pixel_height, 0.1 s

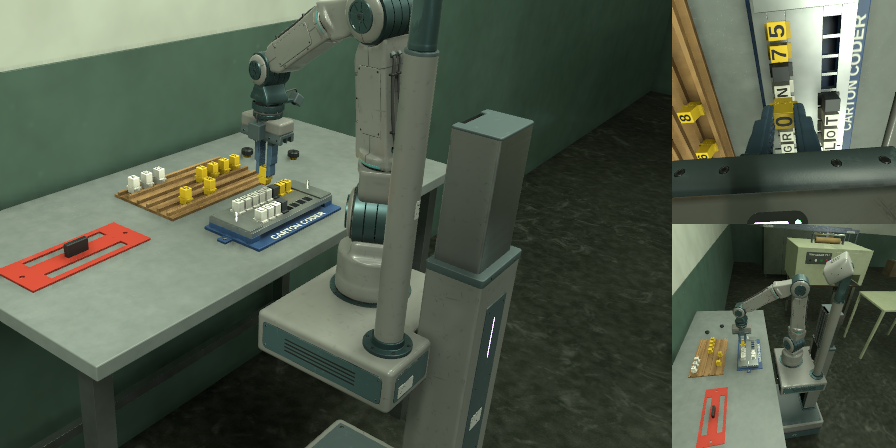R -113 614 1552, -1 100 1, 81 1 -58, 19. Base. Camera 723, 3 43 90, 100 -7 0

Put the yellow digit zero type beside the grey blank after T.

R283175104500500500490 B500500500
